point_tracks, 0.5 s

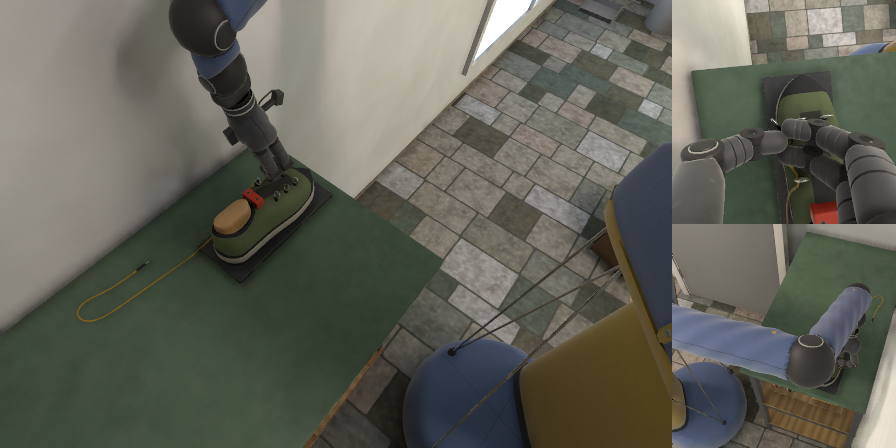R -141 -125 887, 14 44 88, 65 63 -42, 0, tips 0 -8 158, 15 6 160, -15 4 158. Base. Camera 792, 5 -54 -84
0: (250.9, 127.9, 0.781)
1: (266.3, 161.6, 0.891)
2: (271.8, 167.0, 0.882)
3: (0.000, -0.008, 0.158)
4: (0.015, 0.006, 0.160)
5: (-0.015, 0.004, 0.158)
base: (0.000, 0.000, 0.000)

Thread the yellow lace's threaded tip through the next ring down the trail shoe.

0: (252.9, 121.2, 0.783)
1: (268.6, 155.7, 0.893)
2: (273.4, 161.4, 0.884)
3: (0.000, -0.006, 0.157)
4: (0.015, 0.003, 0.158)
